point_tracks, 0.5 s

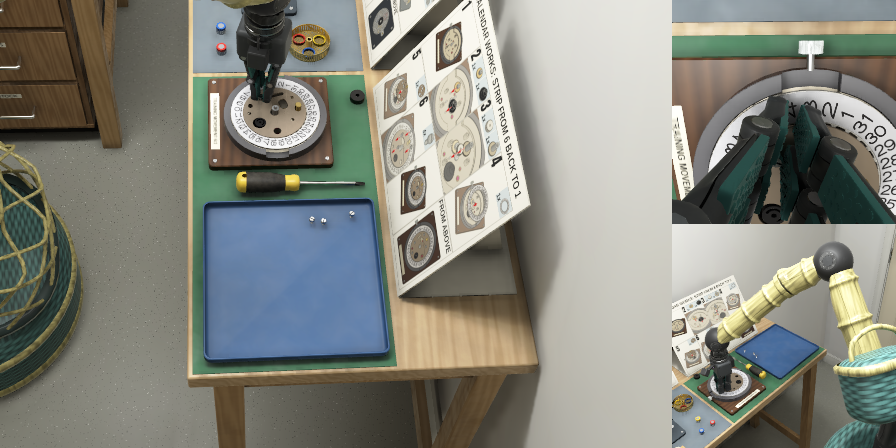R -123 -239 1720, -7 52 85, 97 22 -6, 8. Camera 1396, 7 -53 -85
0: (263.3, 35.5, 1.618)
1: (255.1, 81.7, 1.720)
2: (270.8, 85.2, 1.719)

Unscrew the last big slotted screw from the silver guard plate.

0: (253.9, 38.1, 1.614)
1: (248.6, 88.6, 1.712)
2: (256.8, 82.2, 1.720)
